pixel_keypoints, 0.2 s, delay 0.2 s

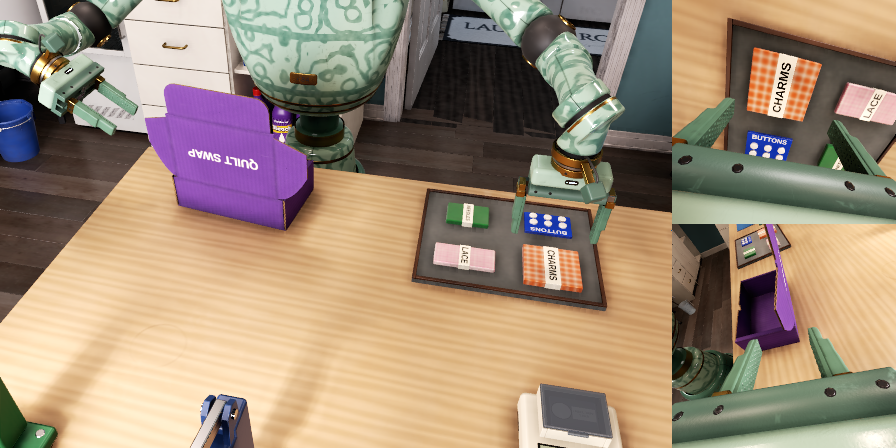R -377 -187 1090, 82 56 12, -34 64 -69, 56. L 347 8 992, 0 78 63, -98 -13 17, 110. Base. Camera 1588, 1 -78 -63

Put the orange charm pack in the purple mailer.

R225278500297322500272355500 L734411500 B516509500
